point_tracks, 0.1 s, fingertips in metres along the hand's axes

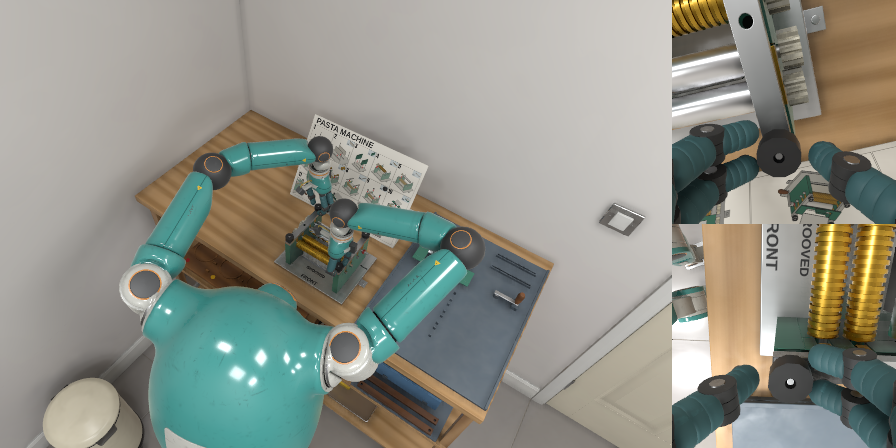R 5 120 1325, -6 62 78, 47 -67 57, 29, tips 0 -23 146, 12 22 147, -12 22 147. L -57 -58 1464, -6 63 78, -64 -62 45, 29, tips 0 23 145, 12 -23 146, -12 -22 146. Base. Camera 1249, 6 -63 -78
0: (339.8, 239.9, 1.231)
1: (332.8, 271.3, 1.311)
2: (340.8, 259.0, 1.339)
3 thumb: (0.000, -0.023, 0.146)
4 index: (0.012, 0.022, 0.147)
5 middle: (-0.012, 0.022, 0.147)
10: (318.0, 177.6, 1.370)
11: (312.1, 199.8, 1.475)
12: (321.8, 209.2, 1.453)
13 thumb: (0.000, 0.023, 0.145)
14 index: (0.012, -0.023, 0.146)
15 middle: (-0.012, -0.022, 0.146)
base: (0.000, 0.000, 0.000)

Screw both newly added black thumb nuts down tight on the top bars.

0: (340.8, 240.1, 1.231)
1: (337.6, 272.5, 1.309)
2: (337.8, 258.2, 1.340)
5 middle: (-0.012, 0.022, 0.146)
10: (318.0, 177.8, 1.369)
11: (309.7, 202.1, 1.467)
12: (323.9, 207.1, 1.458)
13 thumb: (0.000, 0.023, 0.146)
14 index: (0.012, -0.022, 0.146)
